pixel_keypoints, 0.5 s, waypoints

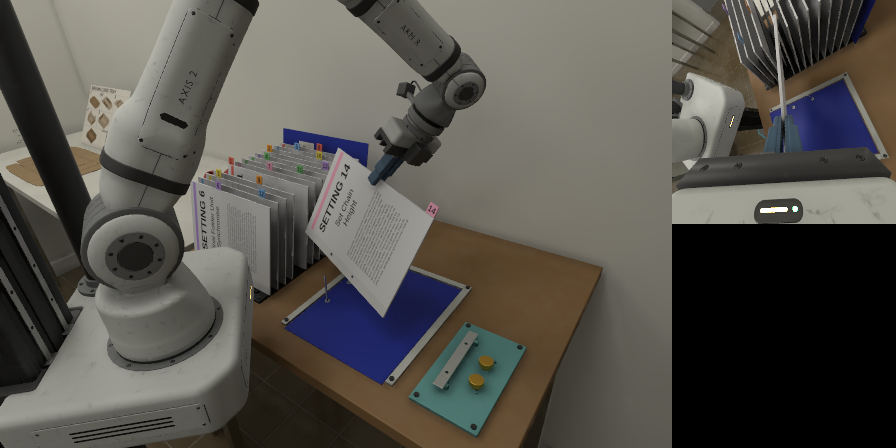R 78 -87 805, -52 63 58, 77 5 64, 3. Base. Camera 609, -8 -87 -49

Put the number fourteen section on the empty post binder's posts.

R609443461553473488559480480 B500500500
